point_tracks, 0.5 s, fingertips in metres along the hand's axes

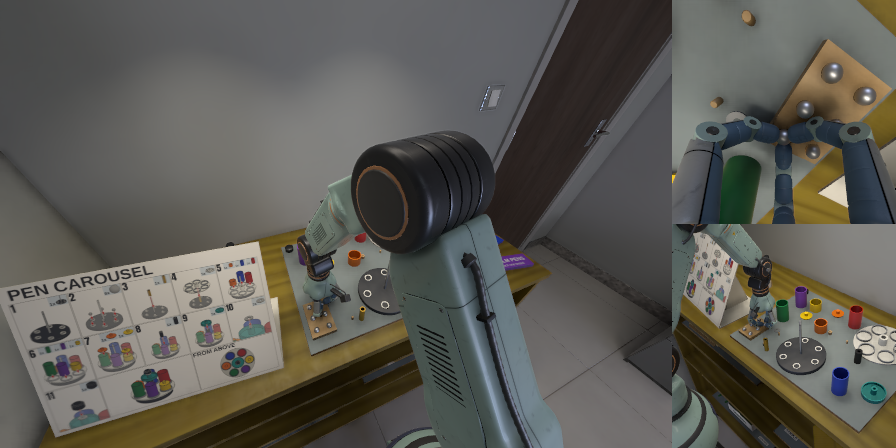R -46 247 691, 0 78 62, -93 24 -30, 11, tips 0 -14 132, 12 6 132, -12 6 132. Base. Camera 649, 0 -78 -62
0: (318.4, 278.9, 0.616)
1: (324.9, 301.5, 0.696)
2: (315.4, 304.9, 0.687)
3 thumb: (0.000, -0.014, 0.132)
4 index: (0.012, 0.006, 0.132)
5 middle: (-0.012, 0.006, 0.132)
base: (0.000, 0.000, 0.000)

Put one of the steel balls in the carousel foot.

0: (321.9, 273.3, 0.602)
1: (326.4, 297.7, 0.679)
2: (320.2, 299.9, 0.674)
3 thumb: (0.000, -0.005, 0.126)
4 index: (0.000, -0.001, 0.122)
5 middle: (0.001, -0.001, 0.122)
